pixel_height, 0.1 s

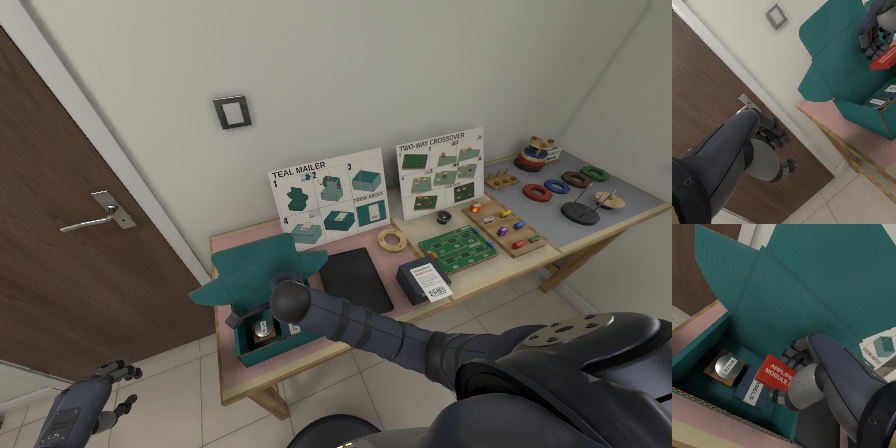R -132 605 295, 0 100 0, -37 0 93, 40, tips 15 18 124, 21 73 126, 4 73 125, -12 73 122, -27 70 109. L -391 559 100, -6 91 42, 13 42 -90, 24, tips 15 -27 124, 21 -66 126, 4 -66 125, -12 -67 122, -28 -69 109. Base. Camera 736, 0 72 69, 100 0 0

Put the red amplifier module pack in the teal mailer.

R285306108500500500485t499517497i500491498m500495499r500497500l500501500 L130387177500500500499m500500500l500500500 B500500500
